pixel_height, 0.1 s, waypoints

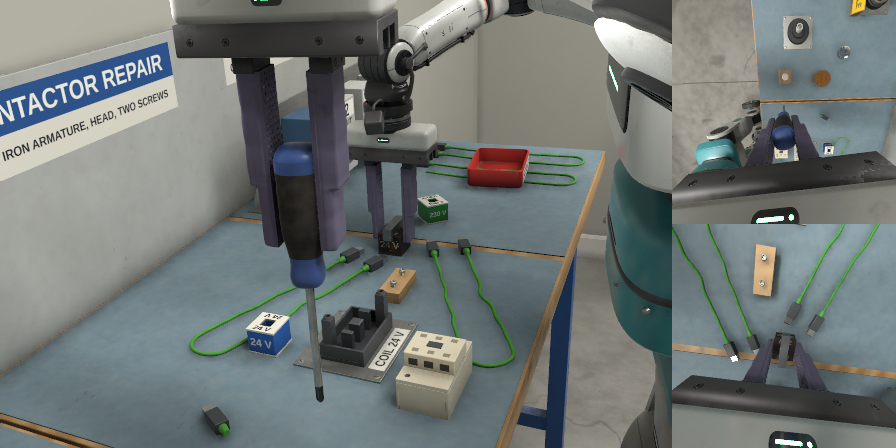R 55 446 986, 0 100 0, -91 0 42, 37. L -36 191 440, -1 100 0, -95 -1 31, 29. Base. Camera 478, -3 40 92, 100 7 0

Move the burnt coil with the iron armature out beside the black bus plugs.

R393231031499500500519 L304226287500500500471 B500500500
